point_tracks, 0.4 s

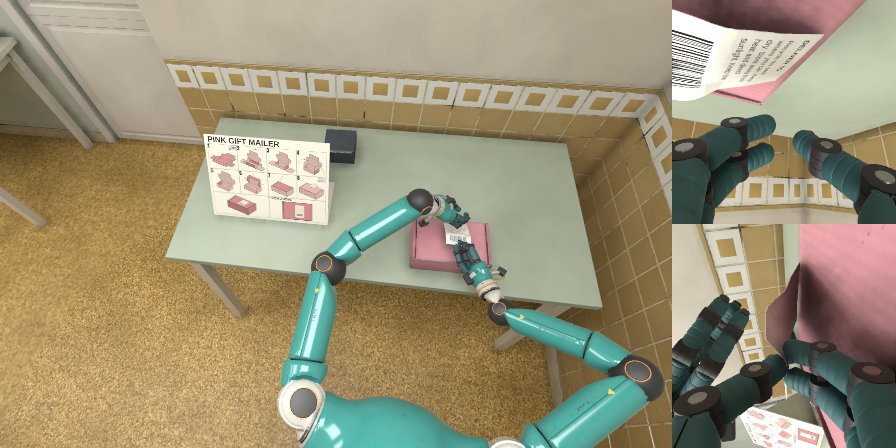R 384 67 1166, -25 -72 65, 0 67 75, 0, tips 0 -6 145, 12 7 146, -12 7 146. L 383 -34 1178, 69 10 72, -35 -82 46, 12, tips 0 15 146, 12 -14 147, -12 -14 147. Base. Camera 1174, -3 -51 -86
0: (479.5, 276.4, 1.088)
1: (460.8, 242.6, 1.158)
2: (459.2, 246.7, 1.173)
3: (0.000, -0.006, 0.145)
4: (0.012, 0.007, 0.146)
5: (-0.012, 0.007, 0.146)
10: (439.7, 206.8, 1.092)
11: (456.1, 207.8, 1.185)
12: (461.3, 216.1, 1.171)
13: (0.000, 0.015, 0.146)
14: (0.012, -0.014, 0.147)
15: (-0.012, -0.014, 0.147)
base: (0.000, 0.000, 0.000)

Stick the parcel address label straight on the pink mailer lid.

0: (479.5, 276.6, 1.090)
1: (460.6, 242.9, 1.160)
2: (459.0, 247.0, 1.175)
3: (0.000, 0.004, 0.140)
4: (0.012, 0.000, 0.143)
5: (-0.012, 0.001, 0.144)
10: (437.9, 214.0, 1.126)
11: (453.9, 214.4, 1.220)
12: (459.0, 222.5, 1.205)
